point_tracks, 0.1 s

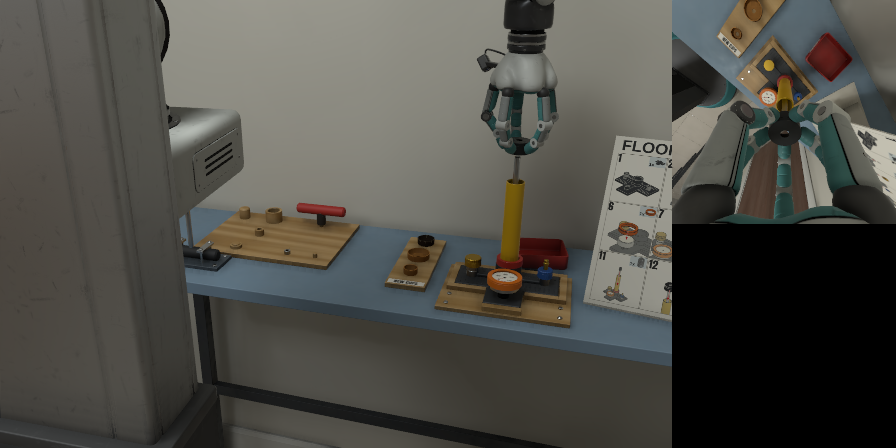R 306 -138 1153, 2 93 38, 90 15 -40, 33, tips 0 -22 146, 23 -7 146, 15 21 146, -15 21 146, -23 -7 146. Base. Camera 1356, -2 -92 -38
0: (523.3, 68.4, 1.108)
1: (501.3, 139.1, 1.164)
2: (533.4, 142.2, 1.143)
3: (0.000, -0.022, 0.146)
4: (0.023, -0.007, 0.146)
5: (0.015, 0.021, 0.146)
6: (-0.015, 0.021, 0.146)
7: (-0.023, -0.007, 0.146)
base: (0.000, 0.000, 0.000)

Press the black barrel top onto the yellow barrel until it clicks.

0: (522.0, 72.3, 1.111)
1: (504.7, 143.0, 1.164)
2: (527.7, 145.3, 1.149)
3: (0.000, -0.004, 0.136)
4: (-0.001, 0.001, 0.131)
5: (-0.001, -0.003, 0.130)
6: (0.000, -0.003, 0.131)
7: (0.002, 0.004, 0.130)
